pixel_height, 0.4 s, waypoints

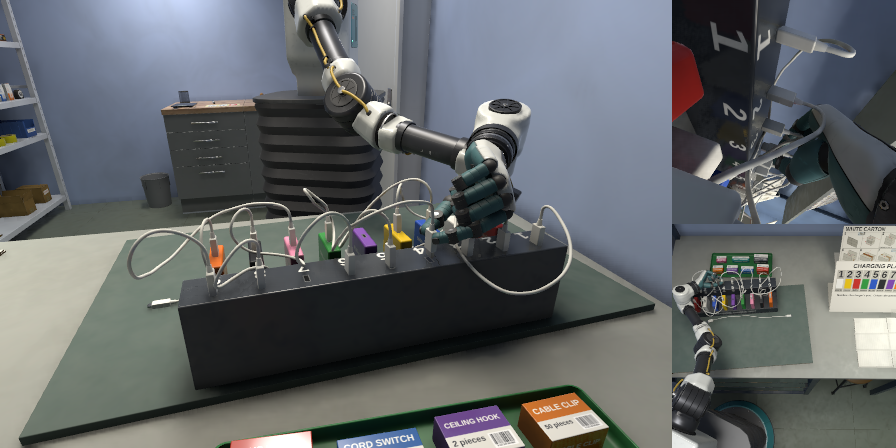R 112 190 425, -86 41 -31, 34 -2 -94, 1, tips 15 38 123, 16 61 124, 7 45 62, -10 43 56, -22 42 51. Base. Camera 347, -1 39 92, 100 2 0

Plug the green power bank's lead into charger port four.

R433230157493500495499t505537478i508462478m500500500r500500500l500500500 B500500500
